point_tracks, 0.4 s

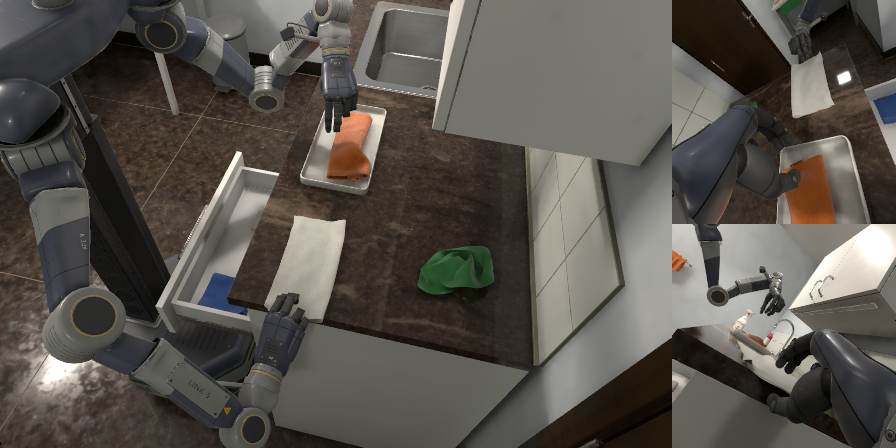R -95 175 929, 22 -25 94, 20 -93 -30, 35, tips 15 22 124, 24 71 125, 7 72 125, -10 40 66, -22 39 60. L -11 -238 1075, -3 69 73, -14 -72 68, 34, tips 15 -22 124, 24 -71 125, 7 -71 125, -10 -40 66, -21 -39 59. Base. Camera 1761, 3 -62 -79
0: (265.4, 340.6, 0.816)
1: (285.0, 323.0, 0.937)
2: (289.7, 298.8, 0.921)
3: (0.015, 0.022, 0.124)
4: (0.024, 0.071, 0.125)
5: (0.007, 0.072, 0.125)
6: (-0.010, 0.040, 0.066)
7: (-0.022, 0.039, 0.060)
10: (331.1, 71.8, 0.988)
11: (328.6, 113.2, 1.093)
12: (331.6, 126.5, 1.057)
13: (0.015, -0.022, 0.124)
14: (0.024, -0.071, 0.125)
15: (0.007, -0.071, 0.125)
16: (-0.010, -0.040, 0.066)
17: (-0.021, -0.039, 0.059)
base: (0.000, 0.000, 0.000)

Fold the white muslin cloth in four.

0: (266.8, 334.9, 0.820)
1: (286.7, 316.2, 0.940)
2: (290.7, 296.0, 0.926)
3: (0.015, 0.029, 0.123)
4: (0.023, 0.067, 0.124)
5: (0.007, 0.068, 0.124)
6: (-0.010, 0.040, 0.064)
7: (-0.022, 0.040, 0.058)
10: (331.1, 71.8, 0.988)
11: (328.6, 113.2, 1.093)
12: (331.6, 126.6, 1.057)
